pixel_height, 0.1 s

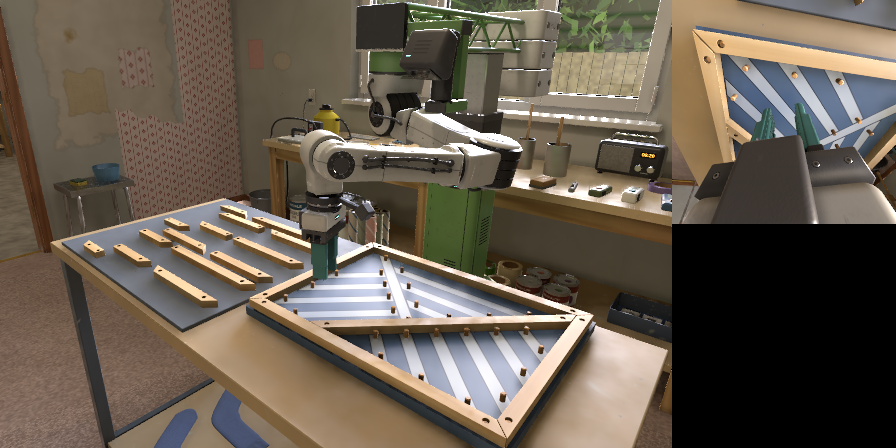R -20 384 794, 0 100 0, 40 0 92, 31. Base. Camera 468, 0 35 94, 100 0 0

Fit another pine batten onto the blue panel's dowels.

R294261085501513501500 B500500500
